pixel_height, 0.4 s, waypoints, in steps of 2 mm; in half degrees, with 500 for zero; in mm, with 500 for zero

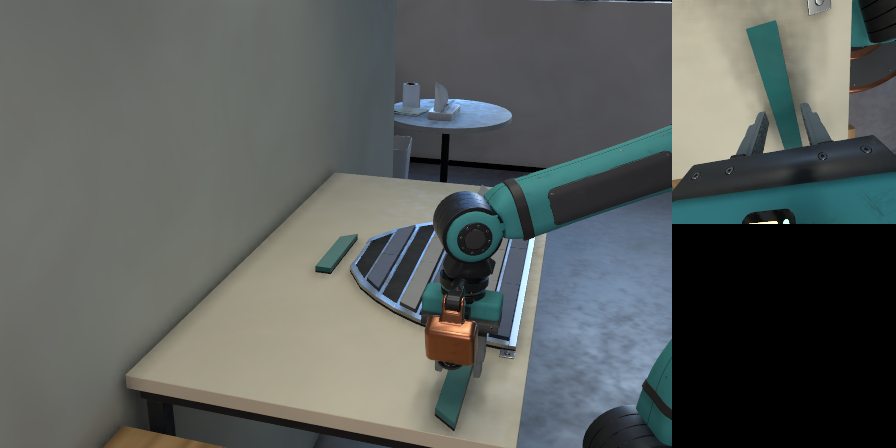R 181 613 961, 0 100 0, 95 0 -31, 46. Camera 1449, 0 37 93, 100 1 0

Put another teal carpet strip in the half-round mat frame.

R457371411
